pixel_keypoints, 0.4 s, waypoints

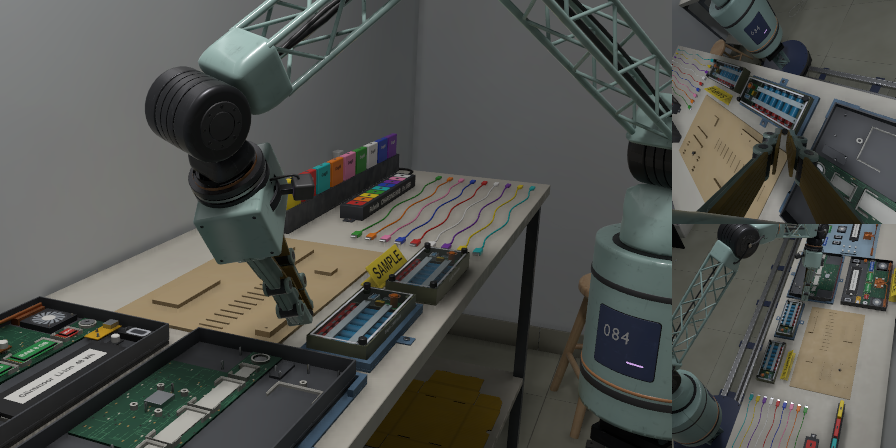R -53 111 1064, 27 67 69, -4 72 -69, 10. Base. Camera 1299, 2 -96 -28

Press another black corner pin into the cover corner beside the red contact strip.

R419511541462611503462622505 B500500500
